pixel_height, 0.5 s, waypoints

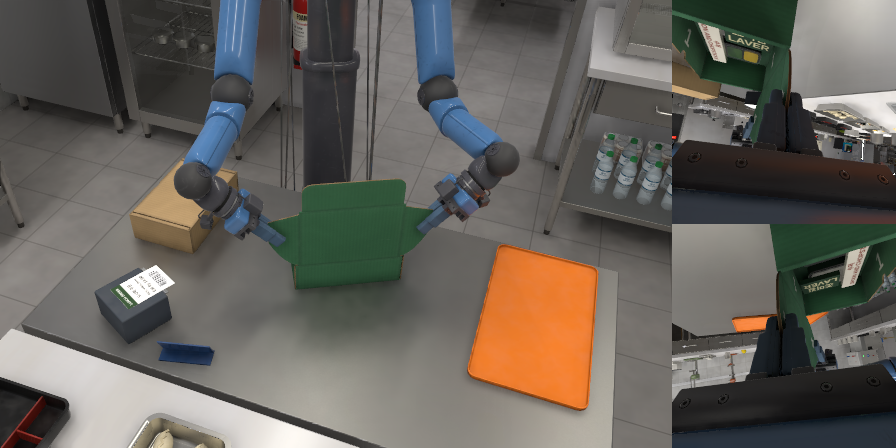R -98 945 1036, 74 67 1, 0 -1 100, 7. L 222 945 1087, -71 67 -23, 31 1 -95, 7. Base. Camera 1111, 2 66 75, 100 -3 0

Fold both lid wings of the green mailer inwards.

R279229166498541500498 L416218166498459499497 B500500500
